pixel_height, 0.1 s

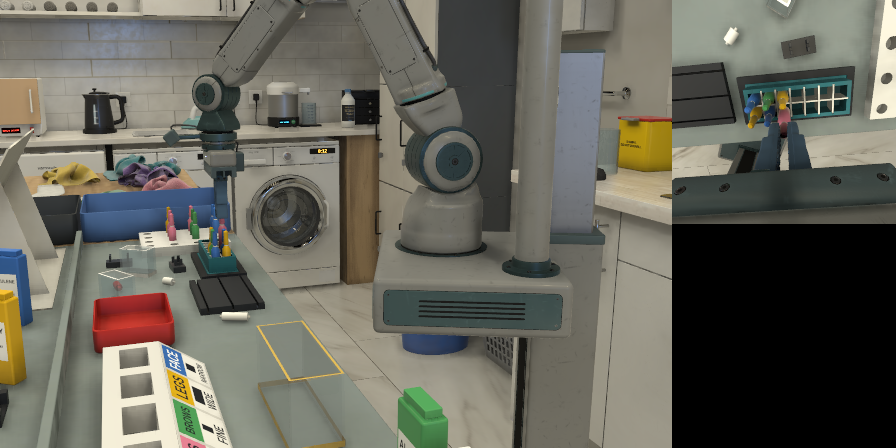R -223 266 1331, 0 100 1, -30 -1 95, 8. Base. Camera 381, 0 21 98, 100 1 0

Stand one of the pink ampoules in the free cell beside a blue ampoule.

R220213112500500500499 B500500500
